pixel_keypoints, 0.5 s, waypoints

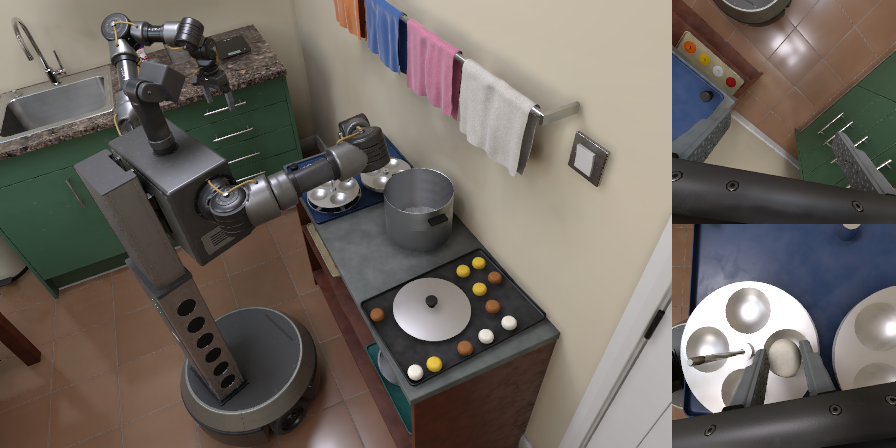R 36 -175 1759, -13 43 89, 81 -48 35, 34. L -422 -442 1792, 12 71 69, -79 -35 51, 110. Base. Camera 1184, -12 -71 -69

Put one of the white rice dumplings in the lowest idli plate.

R514403506504434506514426504 L375273500 B500500500
